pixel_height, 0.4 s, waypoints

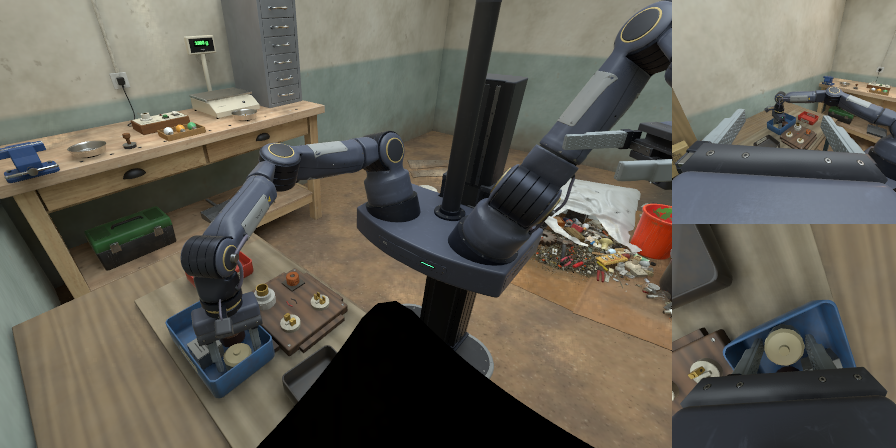R -198 556 408, 6 99 -12, -90 0 -43, 60. L 324 158 400, -99 7 10, 10 7 99, 110. Base. Camera 591, -1 54 84, 100 2 0

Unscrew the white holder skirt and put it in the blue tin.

R237353045500500500499 L598154433500500500500 B500500500
